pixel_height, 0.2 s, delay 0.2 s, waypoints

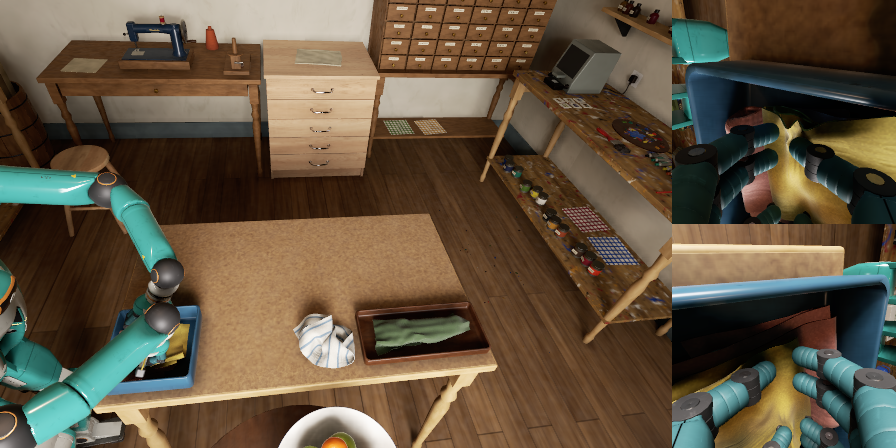R -428 964 478, -46 89 3, -88 -46 -11, 12, tips 0 -15 145, 12 15 147, -12 14 147. L -449 966 559, -44 89 -16, 88 46 12, 8, tips 0 13 145, 12 -12 146, -12 -12 146. Base. Camera 1000, 5 69 72, 100 -7 0

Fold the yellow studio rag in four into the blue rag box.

R136361036501500494508t500493501i500504500m500504500 L140332034501500493513t500510501i500494500m500494500 B500500500
